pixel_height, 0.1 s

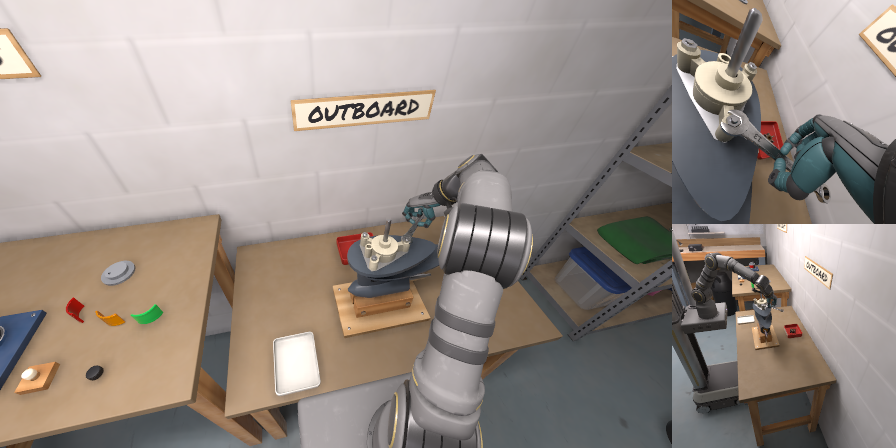R 221 517 532, 6 100 -8, -77 9 63, 2, tips 14 28 90, 15 48 92, 6 37 53. Base. Head -12 44. Camera 819, 0 69 72, 100 0 0

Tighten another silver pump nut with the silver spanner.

R418225301509511506498t503513493i503488492m500500499 B500500500 E500500
